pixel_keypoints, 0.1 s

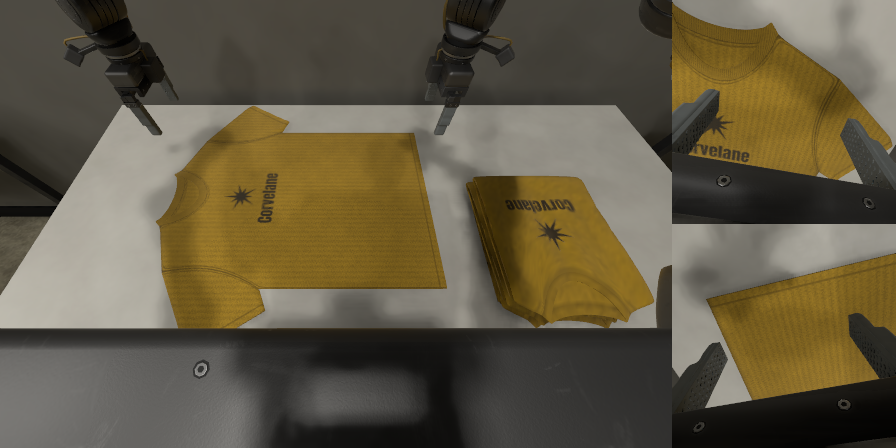R 228 -259 598, 0 49 87, 0 87 -49, 110. L -396 -258 598, 0 50 87, 0 -87 50, 110. Base. Head 0 60. Camera 572, 0 -50 -87

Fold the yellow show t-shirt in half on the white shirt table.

R614261533590315520599364535 L299261532340316520324364534 B500500500
